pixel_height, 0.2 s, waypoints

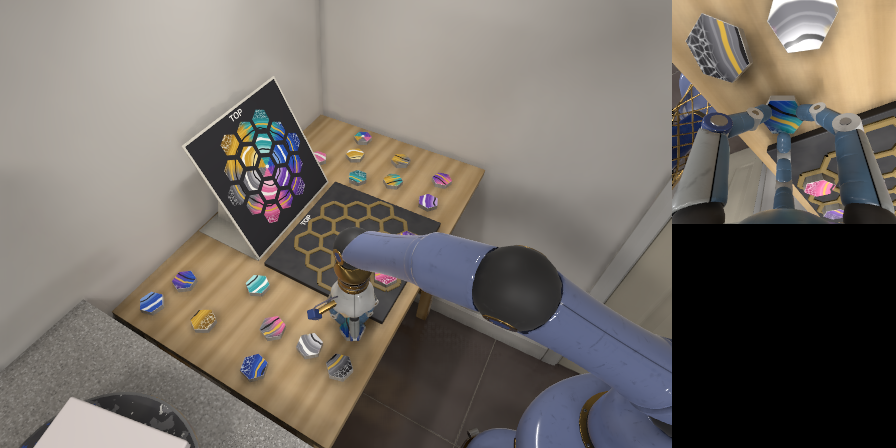R 26 865 501, 0 100 -1, -6 1 100, 34, tips 0 -25 146, 21 12 147, -23 13 146. Base. Camera 892, -1 74 67, 100 1 0

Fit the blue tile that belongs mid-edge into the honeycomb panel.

R351322030500500500485t500510497i487492494m514492495 B500500500
